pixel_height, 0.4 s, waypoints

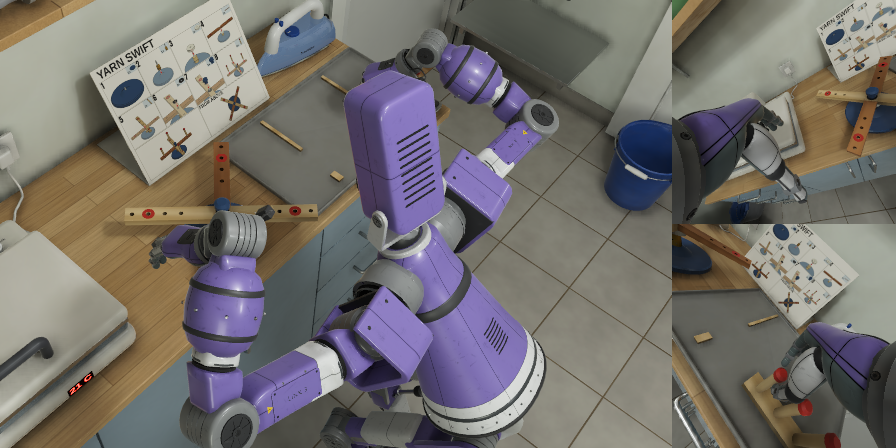R 200 1342 1389, 0 100 0, -96 0 27, 19, tips 15 23 124, 15 70 125, 6 43 74, -10 40 66. L -156 1129 740, 0 100 0, 87 0 -50, 96, tips 15 12 123, 21 -106 124, 4 -106 125, -13 -107 122. Base. Camera 1465, 6 80 60, 100 -8 0

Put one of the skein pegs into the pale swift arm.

R373103122500500500503t500498501i499503501m500501500r500500501 L193268336 B500500500
